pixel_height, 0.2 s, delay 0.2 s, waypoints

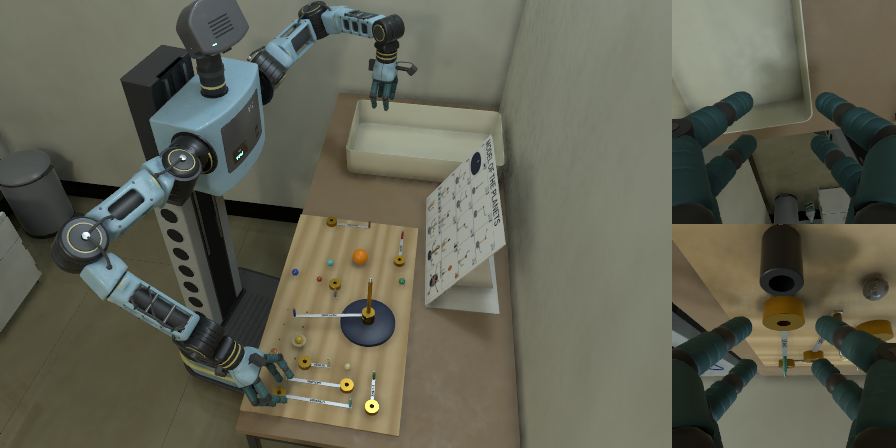R -129 1133 600, 66 74 -12, 18 0 98, 44, tips 18 -30 131, 19 30 131, -19 30 131, -19 -30 131. L 140 903 1415, 0 100 0, -34 0 -94, 43, tips 19 30 131, 19 -29 131, -19 -29 131, -19 29 131. Base. Camera 1175, 0 71 70, 100 0 0

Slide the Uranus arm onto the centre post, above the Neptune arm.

R282389033500501501499t500500500i500500500m500499500r500500500 L382099272500500500501t500500500i500500501m500500501r500500501 B500500500
